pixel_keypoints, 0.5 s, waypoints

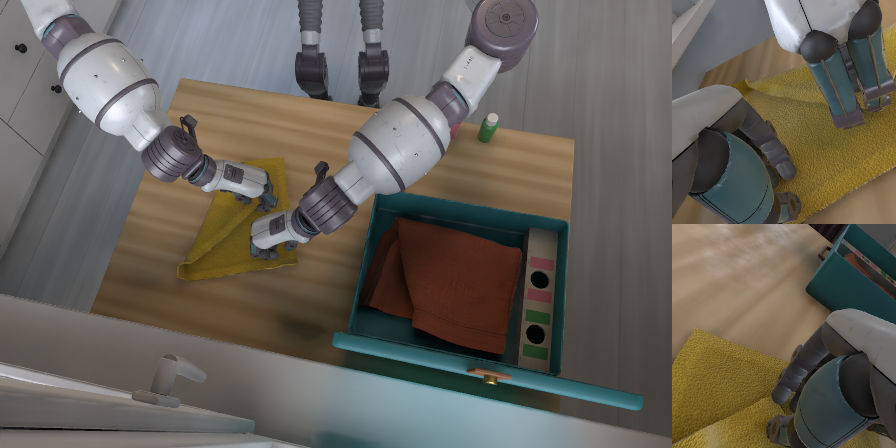R -187 -56 1201, 4 38 92, 99 10 -8, 14, tips 22 41 153, 30 75 154, 6 75 155. L -123 49 1163, 4 39 92, 99 -14 2, 14, tips 21 -41 153, 30 -75 154, 6 -75 155. Camera 1873, -4 -37 -93

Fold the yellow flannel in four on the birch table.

R407427502409461502427464501t500500500i500500500m501500499 L436501502448531502439533502t501491498i500504499m500503499
